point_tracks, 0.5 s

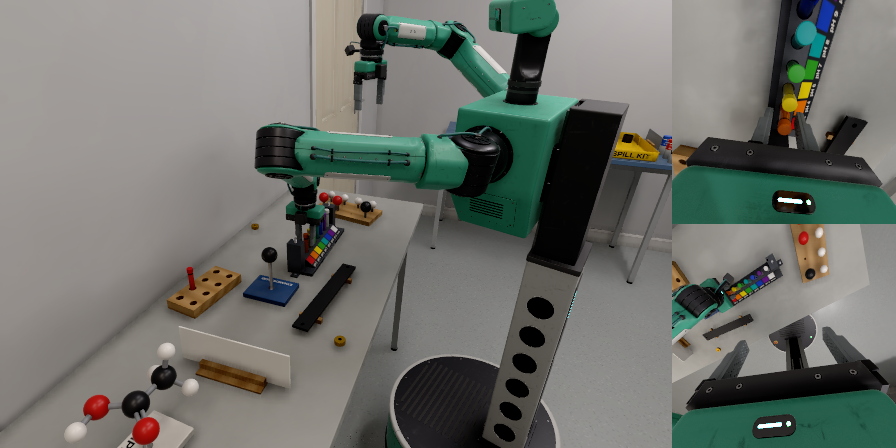R 101 -368 1279, -1 89 45, 60 -35 72, 110. L -95 52 1325, -2 89 45, 95 16 -28, 32. Base. Camera 722, 2 -89 -45
0: (370.4, 59.8, 1.225)
1: (356.2, 105.2, 1.233)
2: (379.5, 98.9, 1.326)
10: (304.3, 204.8, 1.271)
11: (312.4, 240.9, 1.318)
12: (297.2, 238.1, 1.333)
base: (0.000, 0.000, 0.000)

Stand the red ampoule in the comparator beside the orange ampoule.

0: (370.5, 59.8, 1.225)
1: (356.3, 105.1, 1.233)
2: (379.6, 98.9, 1.326)
10: (301.6, 194.2, 1.250)
11: (310.0, 231.3, 1.298)
12: (294.6, 228.5, 1.312)
